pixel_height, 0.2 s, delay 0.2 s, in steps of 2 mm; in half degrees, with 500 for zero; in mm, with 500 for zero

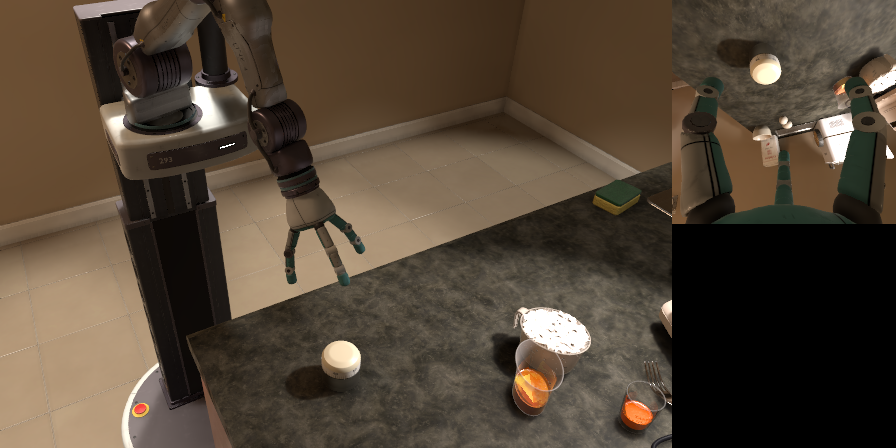R -4 599 684, 34 87 -35, 91 -40 -10, 119, tips 0 -68 123, 59 34 123, -59 34 123. Camera 1696, 0 60 80, 100 -1 0

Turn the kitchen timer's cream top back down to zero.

R320248558500499500500t500499500
